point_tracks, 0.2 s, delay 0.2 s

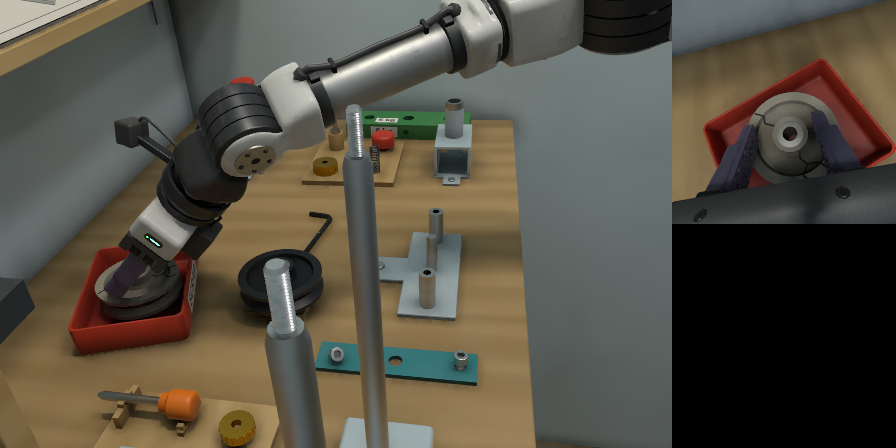R -220 48 664, -61 59 53, 21 -53 82, 52. Base. Camera 421, -8 -85 -52
0: (185.0, 200.2, 0.600)
1: (114.4, 288.0, 0.634)
2: (146.6, 248.9, 0.693)
base: (0.000, 0.000, 0.000)

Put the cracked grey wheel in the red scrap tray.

0: (197.2, 173.3, 0.584)
1: (123.8, 264.3, 0.619)
2: (156.3, 226.2, 0.678)
